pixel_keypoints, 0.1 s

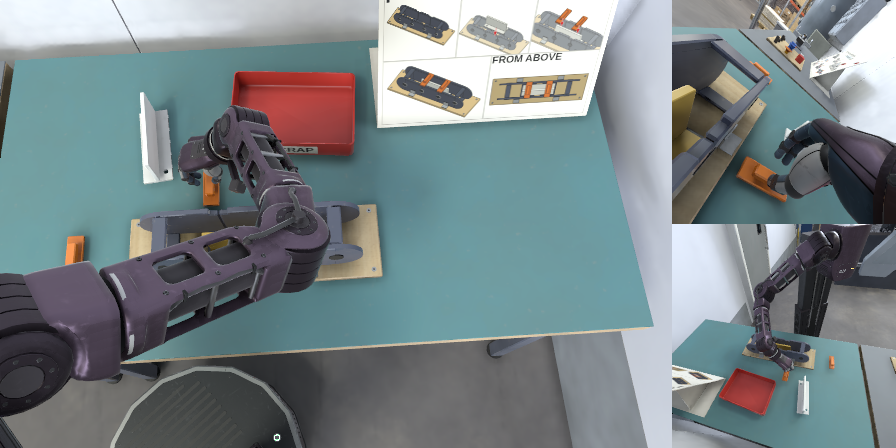R -237 -82 1030, 0 33 94, -100 -7 3, 19, tips 12 23 105, 20 55 105, 5 55 106, -9 34 52, -18 33 48. Base. Camera 1006, -1 -34 -94

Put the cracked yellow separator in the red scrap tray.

R351381472377430475359423476t500500500i500500500m500500500r500500502l501500501 B500500500
